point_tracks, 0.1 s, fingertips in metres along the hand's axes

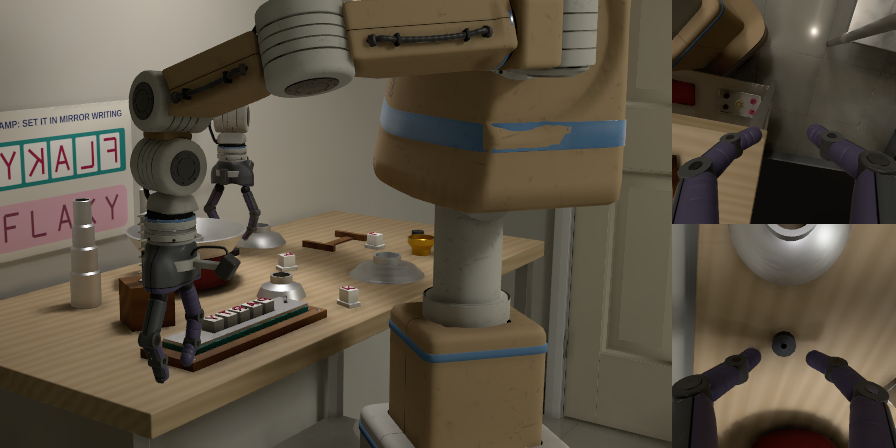R -210 15 2081, -1 98 20, 92 9 -38, 41, tips 0 -29 146, 0 28 147. L -191 163 1206, 0 98 21, -36 19 -91, 41, tips 0 29 146, 0 -28 146. Base. Camera 1280, 1 -98 -21
0: (231.5, 172.4, 2.057)
1: (219.0, 229.2, 2.092)
2: (245.3, 231.9, 2.069)
3 thumb: (0.000, -0.029, 0.146)
4 index: (0.000, 0.028, 0.147)
10: (170.7, 262.1, 1.181)
11: (160.4, 368.8, 1.178)
12: (186.3, 352.6, 1.234)
13 thumb: (0.000, 0.029, 0.146)
14 index: (0.000, -0.028, 0.146)
base: (0.000, 0.000, 0.000)

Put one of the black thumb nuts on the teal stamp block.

0: (231.2, 172.7, 2.055)
1: (218.7, 229.5, 2.091)
2: (245.2, 232.2, 2.068)
10: (170.8, 262.0, 1.181)
11: (160.4, 368.7, 1.178)
12: (186.3, 352.5, 1.234)
14 index: (0.000, -0.028, 0.147)
